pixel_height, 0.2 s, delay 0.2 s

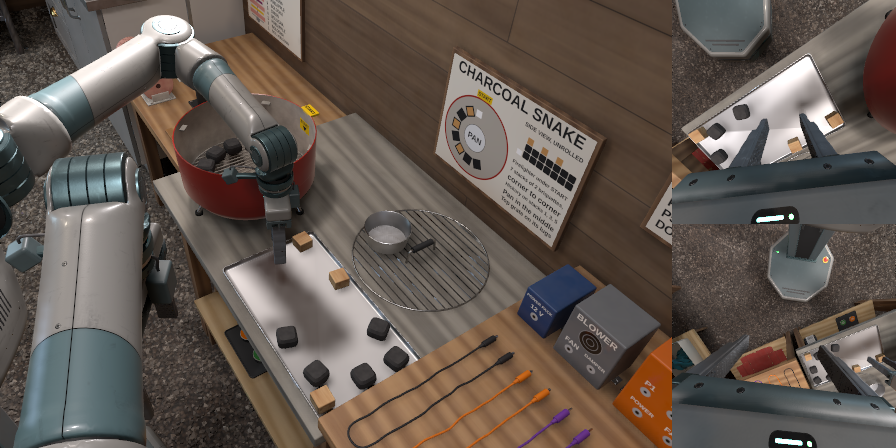R -200 592 372, 0 100 0, -1 0 100, 128. L -95 868 818, -1 100 1, -16 -1 99, 57. Base. Camera 1034, 2 70 72, 100 -3 0

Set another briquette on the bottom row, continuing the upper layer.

R154355442500500500500 L283301093499496499500 B500500500
